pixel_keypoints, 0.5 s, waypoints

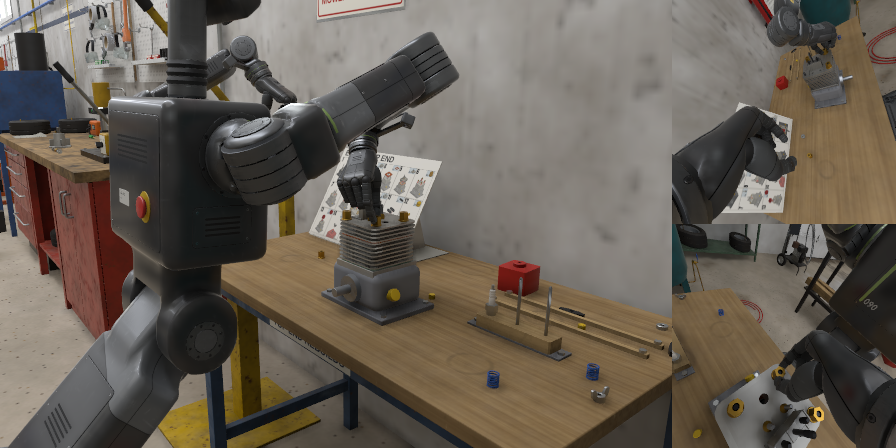R 79 -17 1144, 24 96 13, -39 22 -89, 4, tips 14 34 124, 16 61 125, 7 45 63, -10 42 56, -22 41 51. L -144 -239 1448, 1 97 24, -92 -9 39, 14, tips 16 -27 124, 15 -68 125, 6 -44 74, -10 -41 66, -22 -39 60. Base. Camera 1233, -1 -97 -24

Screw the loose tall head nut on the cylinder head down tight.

R524401490537483503539488496t500497500i500501500m500499501r500500500l500500500 L442288500439360499448360501t500500500i500500500m500501499r500500500l500500500 B500500500
